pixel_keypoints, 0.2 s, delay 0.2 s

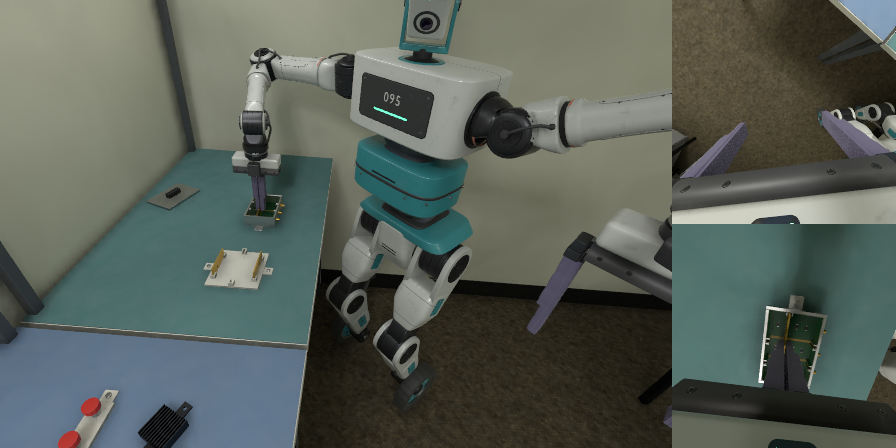R -232 -58 1036, -6 81 59, 100 8 -1, 2. L 295 154 375, -6 81 59, -64 -48 60, 128. Base. Camera 608, 6 -81 -59

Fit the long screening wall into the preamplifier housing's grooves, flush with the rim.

R421420501418471501431472501 L830592500 B500500500
